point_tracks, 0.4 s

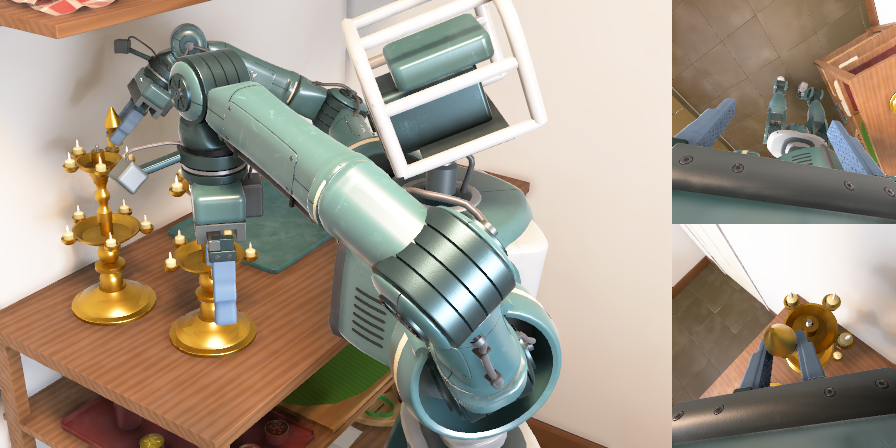R -391 -160 1535, -64 76 13, -32 -42 85, 27. L -119 59 889, -2 89 45, -20 -44 87, 110. Base. Camera 921, 2 -89 -45
0: (156.4, 80.9, 1.519)
1: (116.5, 137.9, 1.515)
2: (113.6, 128.9, 1.555)
10: (213.9, 173.0, 0.835)
11: (213.9, 250.4, 0.946)
12: (224.9, 313.8, 0.832)
base: (0.000, 0.000, 0.000)

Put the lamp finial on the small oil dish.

0: (150.7, 83.5, 1.511)
1: (109.8, 139.5, 1.511)
2: (107.7, 132.5, 1.542)
10: (214.7, 172.7, 0.835)
11: (214.6, 250.1, 0.946)
12: (225.6, 313.5, 0.832)
